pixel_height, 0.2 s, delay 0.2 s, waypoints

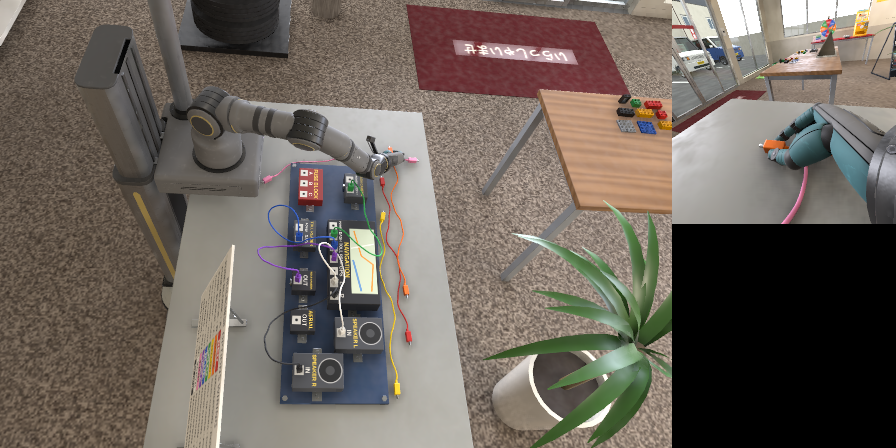R 317 1173 1009, -1 61 79, 100 0 1, 3, tips 13 27 104, 15 48 106, 6 37 55. Base. Camera 1184, 9 85 52, 99 -11 0

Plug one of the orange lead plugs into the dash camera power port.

R392129054500500500497t501514496i501486495m500500499 B500500500
